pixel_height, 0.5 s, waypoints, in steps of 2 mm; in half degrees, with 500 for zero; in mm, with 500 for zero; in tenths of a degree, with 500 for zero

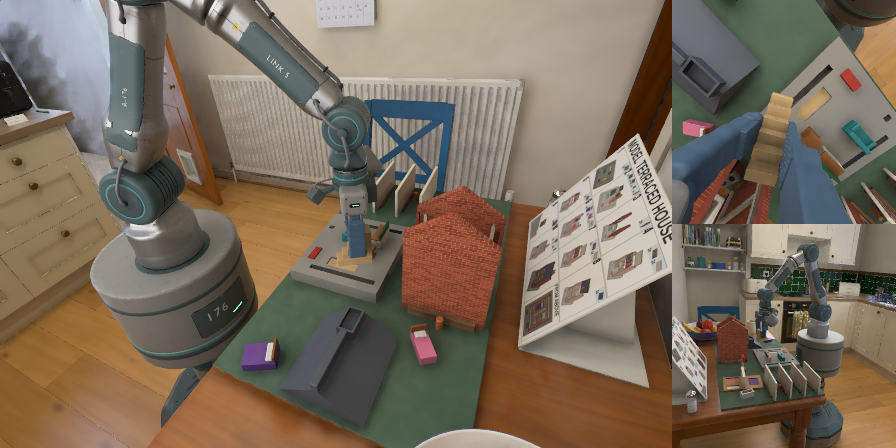R -2 450 570, 0 100 -2, -5 2 100, 27. Base. Camera 1341, -5 57 82, 100 9 0

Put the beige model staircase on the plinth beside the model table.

R345242424502555500492 B500500500
